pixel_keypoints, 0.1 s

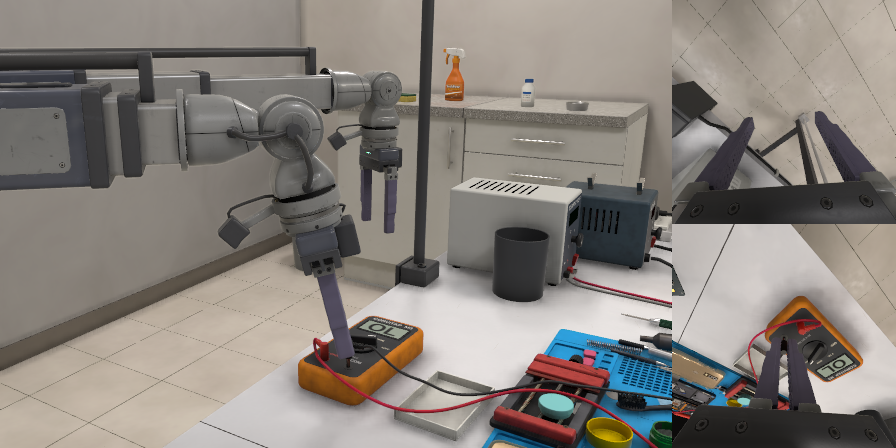R 8 128 701, 23 93 28, -7 -27 96, 8. L 77 -7 1201, 0 96 27, -41 -25 88, 80. Camera 376, 0 -96 -27

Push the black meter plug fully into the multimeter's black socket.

R480522500507682506506670495 L541398500
